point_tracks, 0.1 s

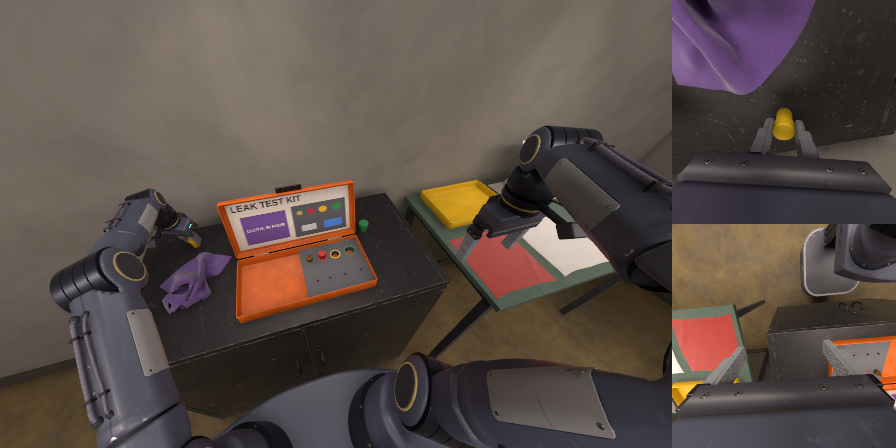R 326 53 487, 0 71 70, -96 20 -20, 110. L -521 56 815, 3 51 86, -100 -7 7, 29. Base. Camera 650, 0 -71 -70
0: (516.6, 205.0, 0.402)
1: (509.1, 241.0, 0.500)
2: (459.7, 254.2, 0.473)
10: (169.9, 221.5, 0.711)
11: (185.4, 237.9, 0.816)
12: (198.1, 238.9, 0.813)
base: (0.000, 0.000, 0.000)

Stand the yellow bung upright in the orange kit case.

0: (516.7, 205.0, 0.402)
1: (509.2, 241.1, 0.499)
2: (459.8, 254.2, 0.473)
10: (168.9, 220.0, 0.706)
11: (185.3, 236.6, 0.811)
12: (196.9, 237.5, 0.808)
